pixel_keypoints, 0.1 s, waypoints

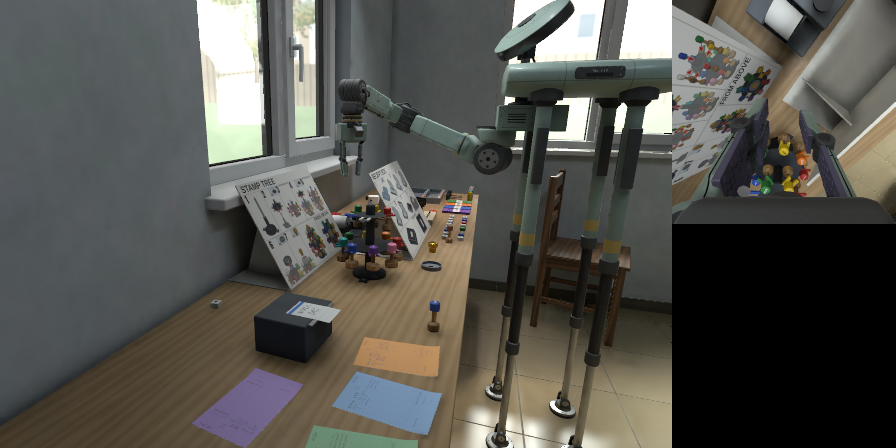R 49 -176 1341, -1 96 27, 97 -6 25, 33. Base. Camera 436, 0 -97 -25

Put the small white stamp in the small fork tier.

R516361556507414554524414555 B500500500
